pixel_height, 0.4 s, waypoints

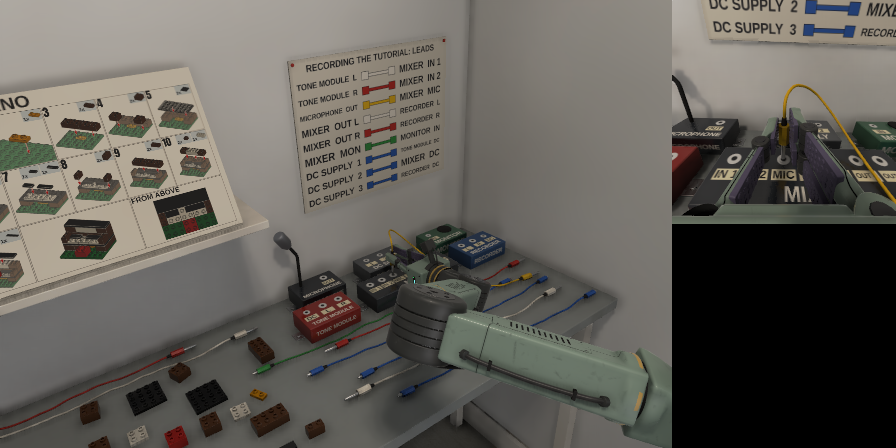R 100 605 1048, -53 8 84, 85 -2 53, 13. Base. Camera 706, -3 43 90, 100 8 0

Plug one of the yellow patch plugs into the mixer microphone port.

R395259092500500500495 B500500500
